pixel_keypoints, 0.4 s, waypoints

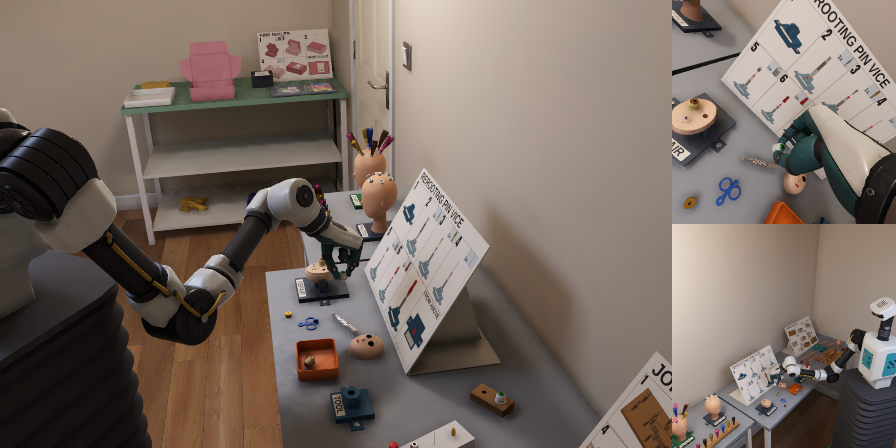R 14 103 1323, 3 91 42, 93 -18 32, 3, tips 15 34 124, 16 59 125, 6 45 62, -10 43 56, -22 42 51. Base. Camera 778, -4 -90 -42

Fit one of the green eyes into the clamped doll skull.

R488470564487543563494541561t501514495i502486495m500500500r500499500l501499501 B500500500
